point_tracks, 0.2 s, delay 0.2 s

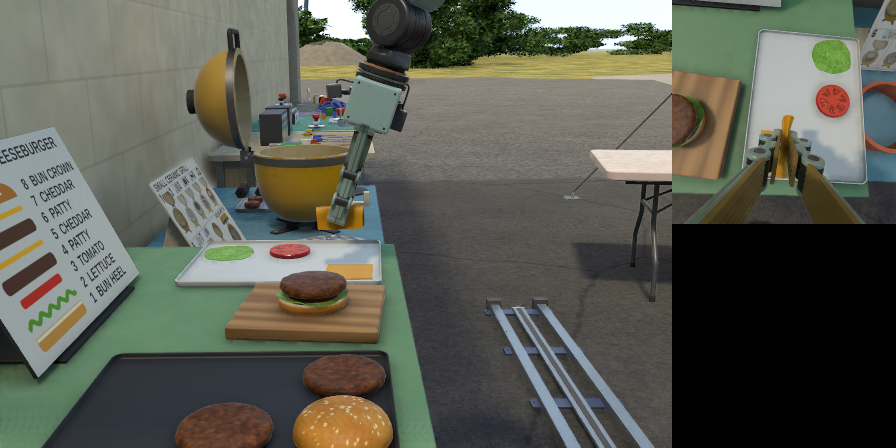R 6 -25 1247, -29 92 27, 12 -25 96, 10. Camera 397, -2 -97 -24
0: (358.6, 146.4, 1.214)
1: (337.5, 211.0, 1.233)
2: (339.4, 207.3, 1.261)

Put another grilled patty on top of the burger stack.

0: (348.5, 149.2, 1.118)
1: (325.6, 218.7, 1.140)
2: (330.0, 214.6, 1.168)
